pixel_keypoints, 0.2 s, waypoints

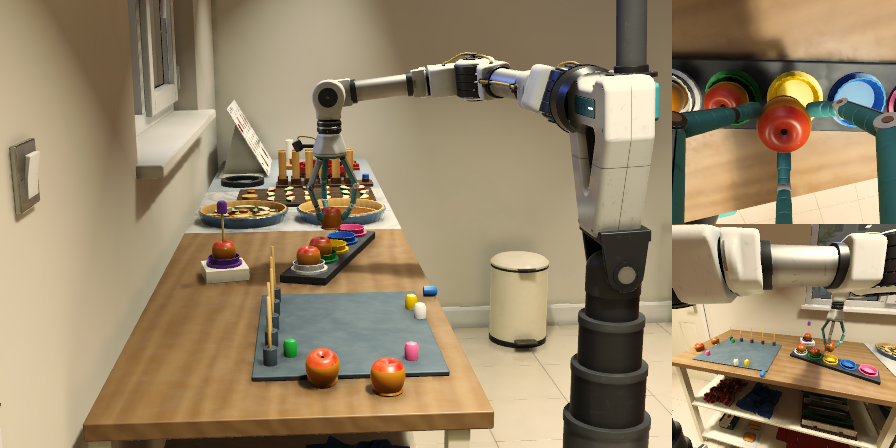R -14 -22 2216, 1 98 21, 71 -16 69, 50, tips 0 -31 199, 27 16 200, -28 16 199. Base. Camera 1379, -1 -98 -22

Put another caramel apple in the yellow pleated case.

R494424509486498512501492507t500508498i490494497m510494498 B500500500
